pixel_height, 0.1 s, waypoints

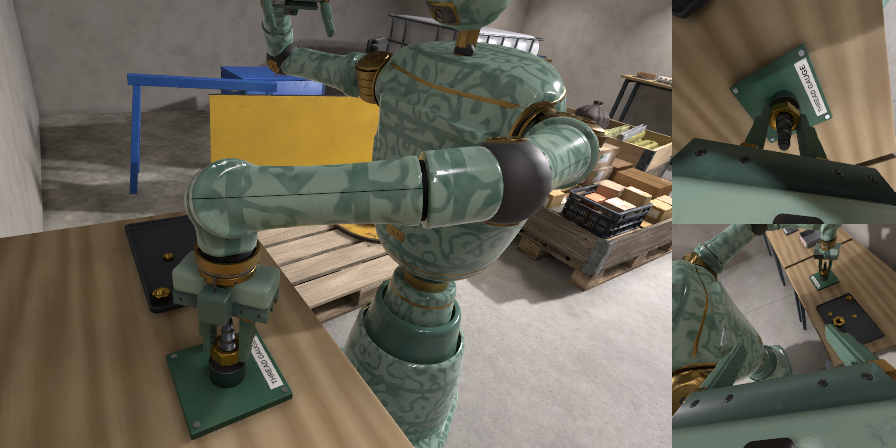R -58 88 928, 31 62 -72, -93 4 -37, 110. L -86 412 379, 0 100 -1, 99 0 -17, 35. Camera 476, 6 50 86, 99 -13 0

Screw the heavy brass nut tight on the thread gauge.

R301027389 L227345064499499499514
